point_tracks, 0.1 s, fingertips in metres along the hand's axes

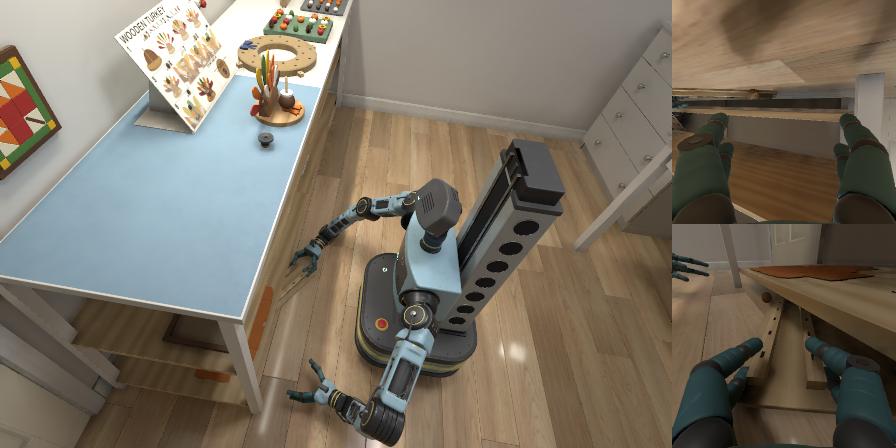R -168 206 1702, -57 73 -38, -82 -47 32, 43, tips 19 -30 131, 19 30 131, -19 50 131, -19 -44 132. L -122 569 1321, -82 -23 52, -54 61 -58, 112, tips 19 66 131, 19 -66 131, -19 -66 131, -19 66 131. Base. Camera 1468, 8 -65 -75
0: (314.3, 247.5, 1.747)
1: (304.6, 270.2, 1.691)
2: (294.1, 263.4, 1.712)
3 thumb: (0.019, -0.030, 0.131)
4 index: (0.019, 0.030, 0.131)
5 middle: (-0.019, 0.050, 0.131)
6 ring: (-0.019, -0.044, 0.132)
10: (328.2, 394.3, 1.258)
11: (290.6, 394.3, 1.283)
12: (312.1, 363.5, 1.359)
13 thumb: (0.019, 0.066, 0.131)
14 index: (0.019, -0.066, 0.131)
15 middle: (-0.019, -0.066, 0.131)
16 ring: (-0.019, 0.066, 0.131)
base: (0.000, 0.000, 0.000)

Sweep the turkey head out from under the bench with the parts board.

0: (314.4, 247.8, 1.745)
1: (305.7, 270.8, 1.688)
2: (294.7, 264.3, 1.707)
4 index: (0.019, 0.031, 0.131)
5 middle: (-0.019, -0.009, 0.115)
6 ring: (-0.019, 0.009, 0.115)
10: (328.2, 394.2, 1.258)
11: (290.6, 394.3, 1.283)
12: (312.1, 363.5, 1.359)
